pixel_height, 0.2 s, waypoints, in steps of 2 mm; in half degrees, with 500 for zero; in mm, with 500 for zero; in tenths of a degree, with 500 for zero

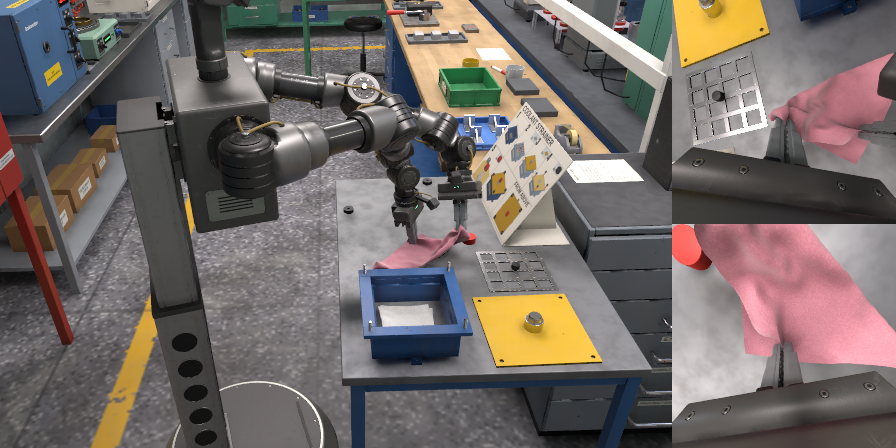R 196 947 1392, 17 98 -4, -44 4 -90, 3. L 321 883 1356, 3 86 -51, -87 27 41, 3. Base. Camera 1814, -1 54 84, 100 3 0

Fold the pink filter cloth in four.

R412237435500500500497 L460225465500500500497 B500500500
